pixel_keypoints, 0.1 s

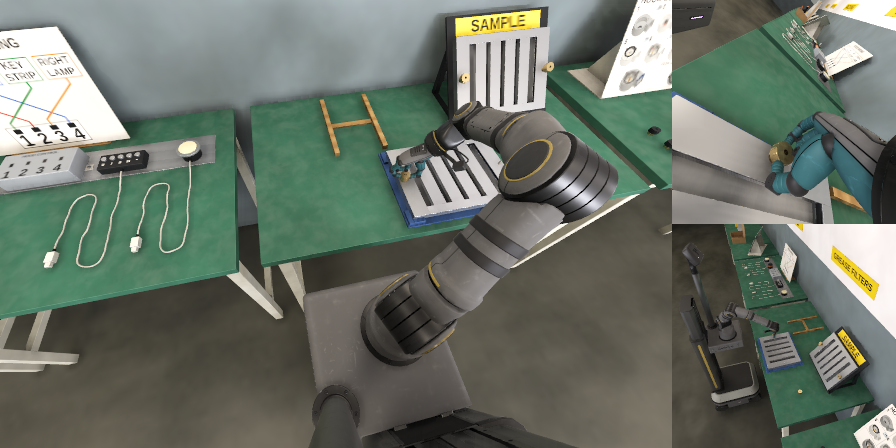R 194 -132 726, 0 50 87, -99 -9 5, 12, tips 13 21 91, 14 55 91, 6 36 59. Base. Camera 602, 0 -50 -87

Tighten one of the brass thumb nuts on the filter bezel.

R578381499570432496564428502t502509497i501491497m500500497 B500500500
